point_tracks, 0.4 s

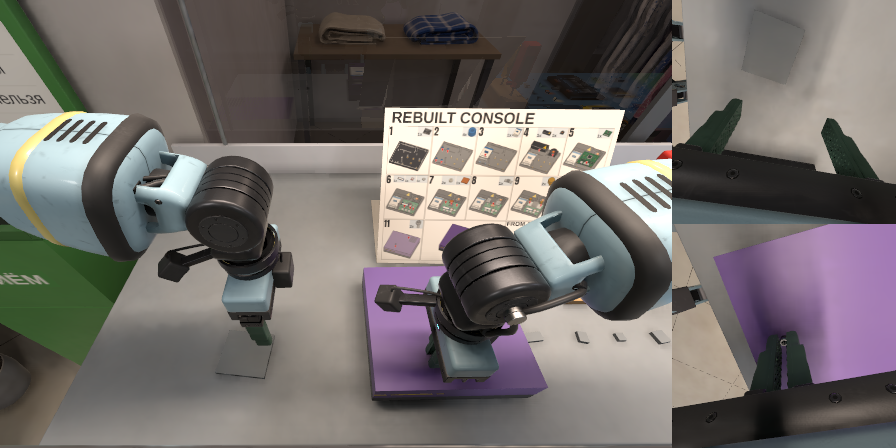R 142 187 430, 0 68 74, -2 -74 68, 8. L -99 121 445, 0 67 74, -1 -74 67, 85. Base. Head 0 47. Camera 521, 0 -68 -74
0: (460.7, 316.3, 0.342)
1: (437.3, 364.3, 0.421)
2: (432.7, 344.3, 0.440)
10: (250.8, 257.2, 0.356)
11: (272.1, 274.7, 0.481)
12: (261.9, 341.1, 0.410)
base: (0.000, 0.000, 0.000)
head: (0.001, 0.829)

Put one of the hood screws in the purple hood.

0: (460.1, 317.2, 0.343)
1: (436.2, 362.0, 0.425)
2: (432.8, 347.5, 0.439)
10: (250.7, 257.2, 0.356)
11: (272.1, 274.7, 0.480)
12: (261.8, 341.2, 0.409)
